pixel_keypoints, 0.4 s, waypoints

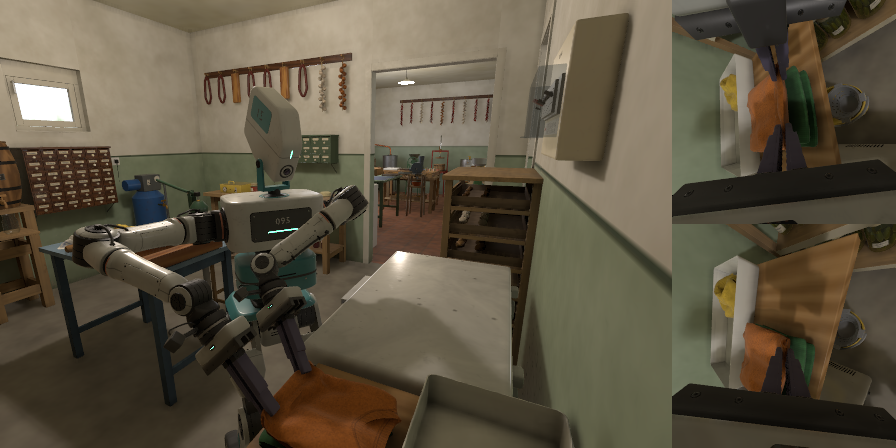R -123 340 609, 63 76 -16, -63 61 47, 7. L -72 311 708, 41 78 -47, -63 62 47, 7. Base. Camera 1388, -1 -97 -24

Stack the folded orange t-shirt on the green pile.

R395699505435775507429782503 L446643504462722502467716507
